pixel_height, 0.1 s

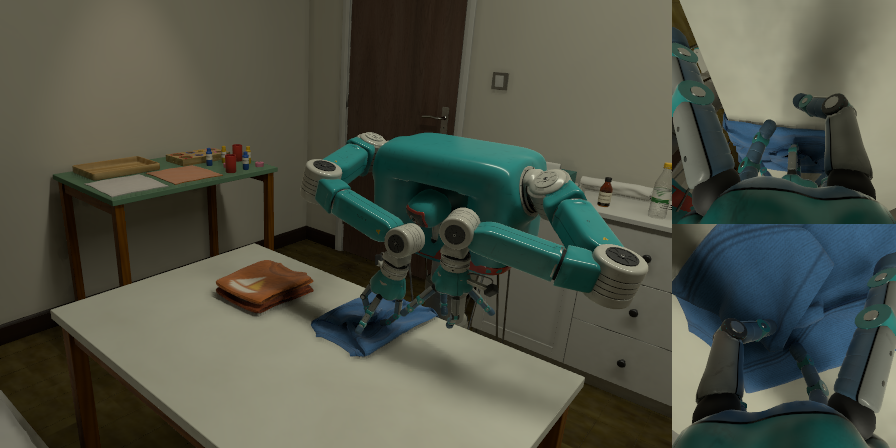R 116 625 1128, -23 97 12, 83 26 -50, 24, tips 0 -20 123, 93 0 111, 0 18 122, -94 0 110. L 259 567 1033, 0 99 10, 7 10 -99, 30, tips 0 22 123, 96 0 109, 0 -21 123, -96 0 109. Base. Camera 655, 1 33 94, 100 -3 0

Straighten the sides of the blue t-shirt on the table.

R378317031500499499501t500500501i503500497m500501501r499500499 L446316088500500500499t500500500i500500500m500500500r500500500
